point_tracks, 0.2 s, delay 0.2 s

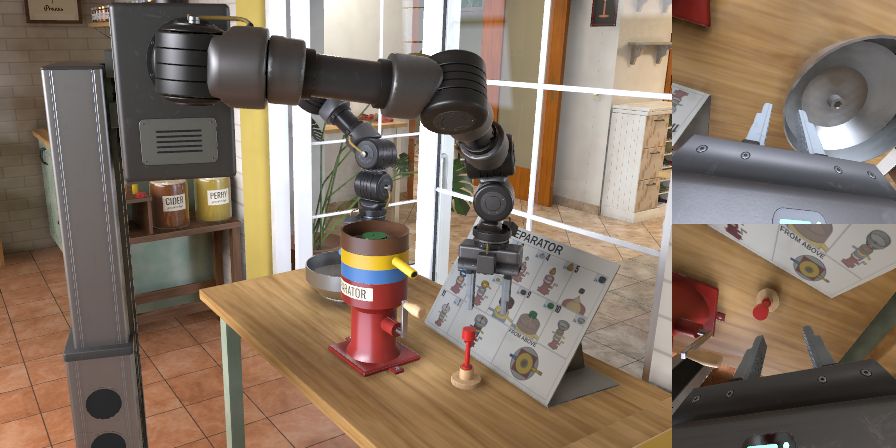R 288 154 1247, 0 96 27, 91 11 -39, 52. L 92 105 1674, 0 96 27, -55 -23 80, 34. Base. Camera 678, 0 -96 -28
0: (490.1, 243.9, 1.214)
1: (467.4, 301.1, 1.261)
2: (505.4, 307.0, 1.233)
10: (371.9, 218.8, 1.641)
11: (364.9, 261.2, 1.695)
12: (377.4, 267.0, 1.652)
base: (0.000, 0.000, 0.000)

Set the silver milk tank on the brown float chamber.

0: (490.3, 244.1, 1.214)
1: (467.6, 301.3, 1.261)
2: (505.6, 307.2, 1.233)
10: (369.9, 235.9, 1.650)
11: (363.0, 277.6, 1.704)
12: (375.4, 283.8, 1.661)
